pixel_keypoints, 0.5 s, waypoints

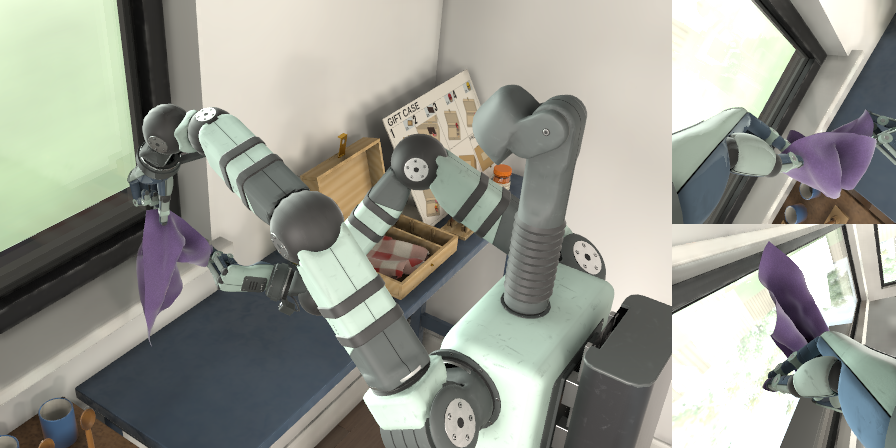R -216 52 1434, -66 -61 44, -70 29 -65, 0, tips 12 35 105, 16 42 105, 5 38 53, -8 36 47. L -280 -13 1320, 5 89 46, 63 33 -70, 0, tips 13 -32 106, 14 -45 106, 5 -37 57, -9 -35 51. Base. Camera 1119, 2 -84 -54

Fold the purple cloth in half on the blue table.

R417611501379541501370547501t502512496i500489496m500500500r500500500 L307386488321495488315488488t500493498i501507498m500500500r500501501 B500500500
